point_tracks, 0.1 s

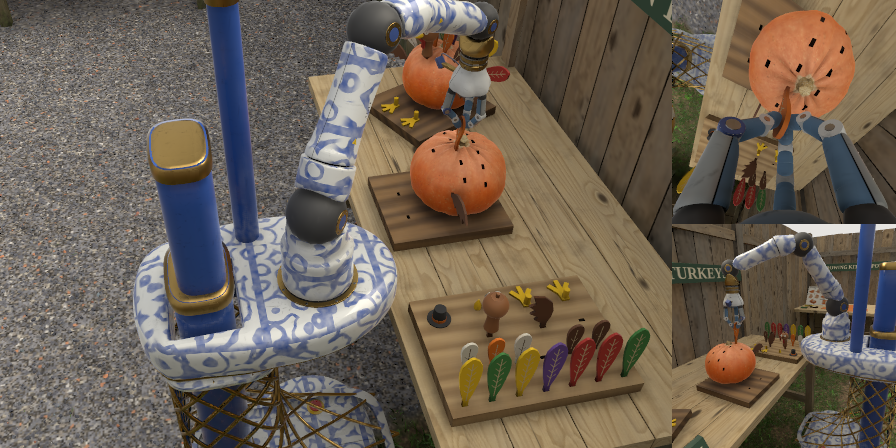R 290 -231 1641, -2 73 69, 98 -12 15, 1, tips 0 -11 145, 5 5 143, -5 5 143. Base. Camera 1230, 0 -73 -68
0: (469.9, 75.7, 1.559)
1: (458.0, 121.9, 1.640)
2: (466.7, 121.0, 1.643)
3: (0.000, -0.011, 0.145)
4: (0.005, 0.005, 0.143)
5: (-0.005, 0.005, 0.143)
base: (0.000, 0.000, 0.000)

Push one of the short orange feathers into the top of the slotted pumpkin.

0: (469.7, 76.9, 1.561)
1: (453.5, 123.3, 1.641)
2: (470.8, 121.5, 1.647)
3: (0.000, 0.013, 0.129)
4: (-0.019, -0.011, 0.121)
5: (0.019, -0.011, 0.122)
